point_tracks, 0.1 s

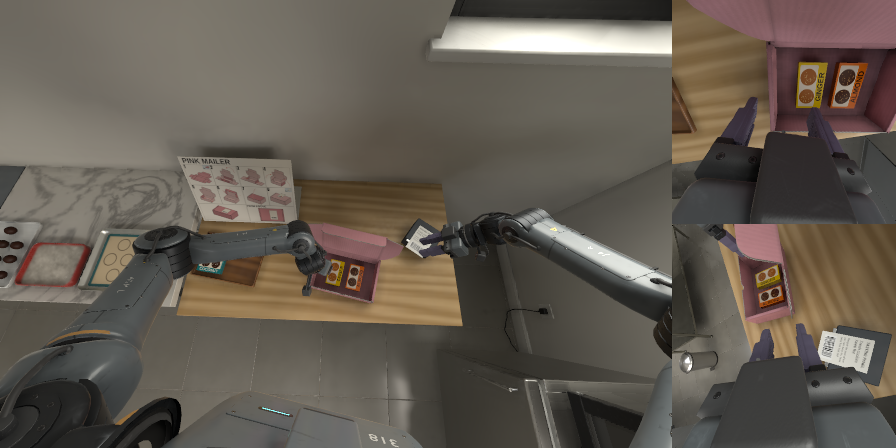R 286 75 754, -67 30 68, 24 -78 58, 35. L -62 150 842, 4 25 97, 91 38 -14, 73. Base. Head 12 69. Camera 974, 0 -36 -93
0: (462.3, 236.6, 0.673)
1: (423.4, 253.3, 0.738)
2: (423.7, 239.2, 0.770)
10: (313.6, 261.7, 0.726)
11: (329.5, 269.9, 0.835)
12: (306.3, 259.5, 0.848)
base: (0.000, 0.000, 0.000)
head: (0.208, 1.199)

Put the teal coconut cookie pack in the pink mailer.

0: (462.1, 236.5, 0.673)
1: (423.2, 253.3, 0.738)
2: (423.6, 239.1, 0.770)
10: (293.2, 260.0, 0.726)
11: (310.7, 271.1, 0.833)
12: (290.2, 256.6, 0.850)
head: (0.211, 1.199)
